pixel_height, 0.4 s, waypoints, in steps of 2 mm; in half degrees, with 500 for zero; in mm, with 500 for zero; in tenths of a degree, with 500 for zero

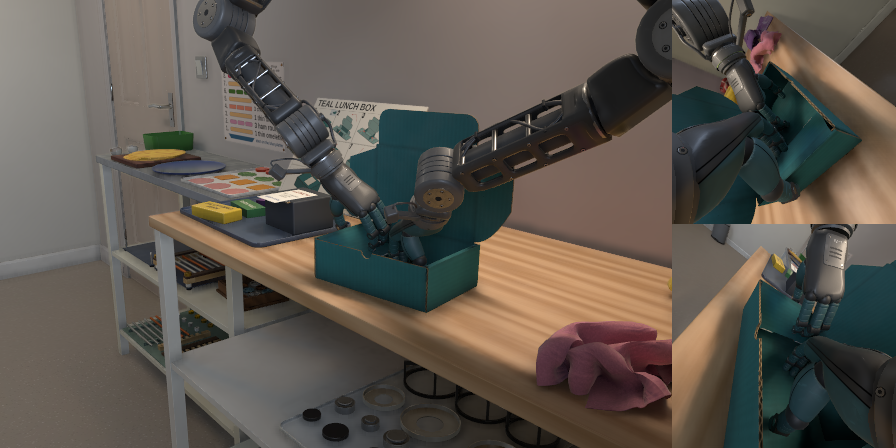R 126 373 997, 11 99 5, -32 -1 95, 68, tips 10 7 124, 20 90 125, 4 89 125, -12 90 122. L 42 331 1106, 16 91 39, -77 -13 63, 50, tips 15 -15 125, 21 -79 125, 4 -79 125, -12 -80 122. Base. Camera 1250, 0 27 96, 100 0 0

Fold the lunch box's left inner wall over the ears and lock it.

R415289430499500498499t504499501i500498501m500500500r500500500 L357242454503502495493t500495500i500499500m500506500r500505500 B500500500
